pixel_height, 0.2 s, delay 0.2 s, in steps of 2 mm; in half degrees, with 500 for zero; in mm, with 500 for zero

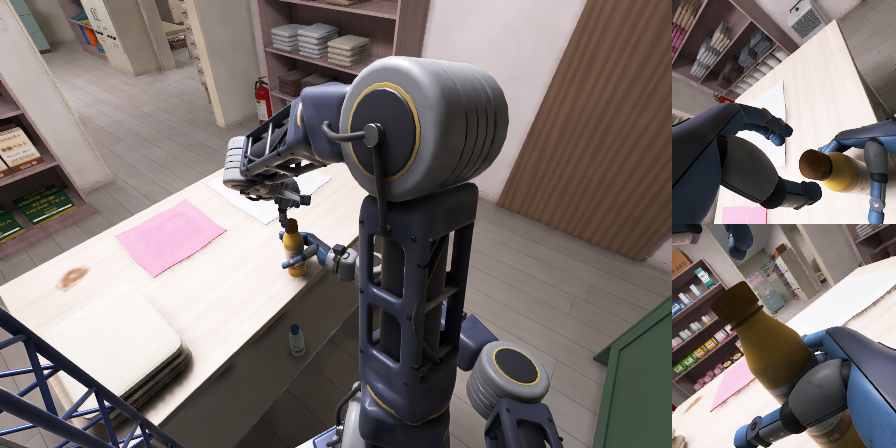R -126 581 523, -98 6 -18, -18 1 98, 81, tips 13 -10 103, 18 88 104, 3 89 105, -11 90 102. L -103 467 528, 0 100 0, -19 0 -98, 52, tips 13 -7 104, 20 -71 105, 6 -71 105, -9 -34 56. Camera 1397, 0 69 73, 100 0 0

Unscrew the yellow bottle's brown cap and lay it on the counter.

R284248408500500500476t500517502i500487501m500487500r500488500 L289215460500500501475t501486499i500506500m500505500r500500499
